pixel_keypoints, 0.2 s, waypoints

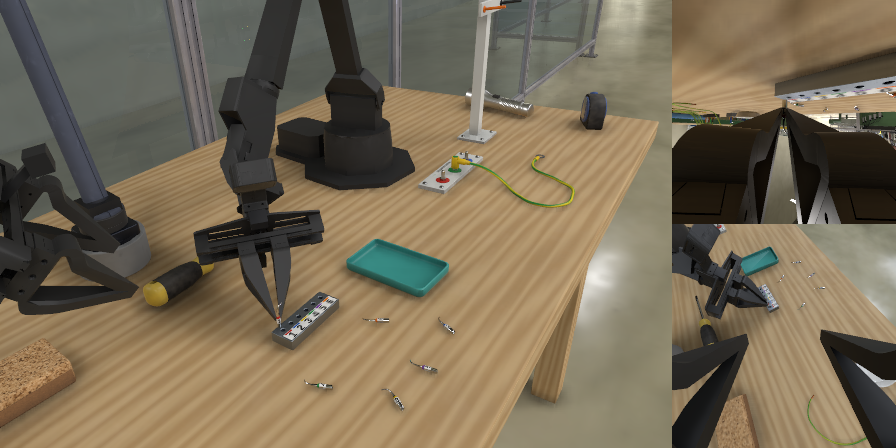R -177 33 420, 61 42 67, 50 45 -74, 66. L -67 94 601, 26 85 -46, 96 -18 21, 4. Camera 408, -5 -87 -49

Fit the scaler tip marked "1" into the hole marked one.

R122458500 L421492498450625499434630500
